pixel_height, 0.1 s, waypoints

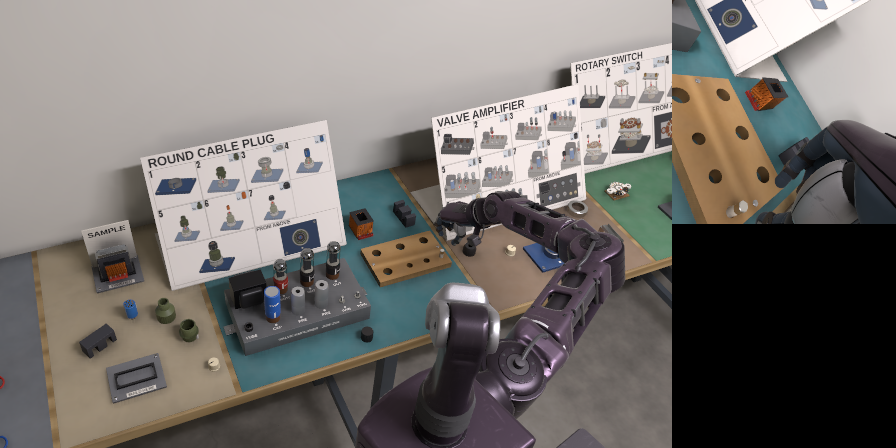R 293 1075 1094, 1 99 14, -73 -9 67, 13, tips 13 21 105, 13 57 106, 5 36 63, -9 34 55, -18 33 50. Base. Camera 1162, 3 69 72, 100 -4 0

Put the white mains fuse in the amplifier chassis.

R442245052490500500499t500500500i500500500m500500499r500500499l500500500 B500500499
